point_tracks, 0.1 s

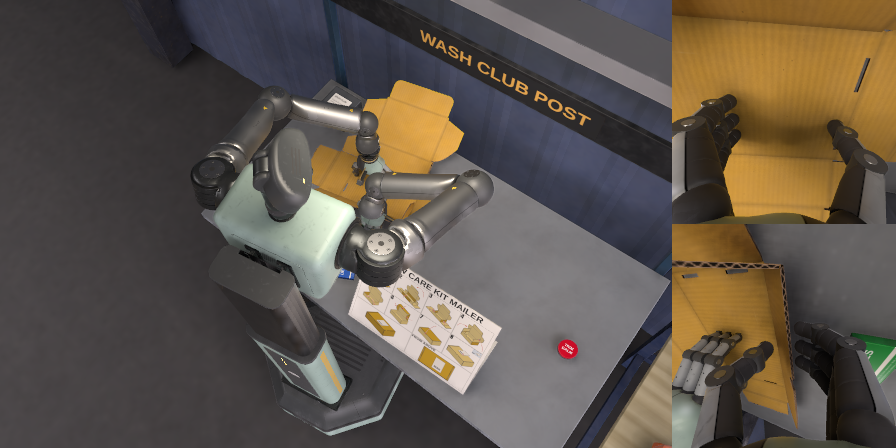R 137 -31 2028, 14 9 99, -43 90 -2, 24, tips 0 -22 145, 23 20 146, 0 20 147, -23 20 147. L 125 -154 2125, 12 44 89, -87 -38 30, 104, tips 0 61 145, 23 -61 147, 0 -60 147, -23 -61 147. Base. Camera 1864, -11 -44 -89
0: (373.5, 209.6, 1.910)
1: (379.3, 207.5, 2.029)
2: (373.6, 219.7, 2.028)
3: (0.000, -0.022, 0.145)
4: (0.023, 0.020, 0.146)
5: (0.000, 0.020, 0.147)
6: (-0.023, 0.020, 0.147)
10: (369.0, 160.0, 2.018)
11: (355.5, 172.0, 2.144)
12: (387.5, 185.0, 2.106)
13: (0.000, 0.061, 0.145)
14: (0.023, -0.061, 0.147)
15: (0.000, -0.060, 0.147)
16: (-0.023, -0.061, 0.147)
base: (0.000, 0.000, 0.000)

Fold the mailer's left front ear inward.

0: (373.8, 209.4, 1.911)
1: (378.9, 208.8, 2.030)
2: (374.5, 218.1, 2.029)
3: (0.000, -0.016, 0.145)
4: (0.023, 0.015, 0.146)
5: (0.000, 0.016, 0.147)
6: (-0.023, 0.016, 0.147)
10: (369.0, 162.2, 2.030)
11: (353.4, 173.2, 2.158)
12: (389.6, 188.0, 2.115)
13: (0.000, 0.068, 0.146)
14: (0.023, -0.076, 0.145)
15: (0.000, -0.074, 0.146)
16: (-0.023, -0.071, 0.147)
base: (0.000, 0.000, -0.001)
